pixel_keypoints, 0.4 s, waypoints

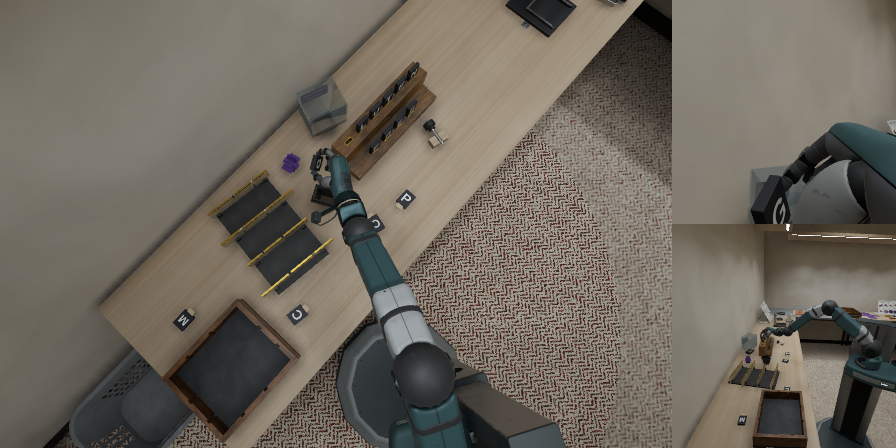R -47 -157 1018, -58 -34 74, 27 -94 -22, 22, tips 15 22 124, 16 72 126, 6 45 63. Base. Camera 1221, 0 -19 -98

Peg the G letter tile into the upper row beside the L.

R508425500480415499483401502t501510498i501490498m500500500 B585493402
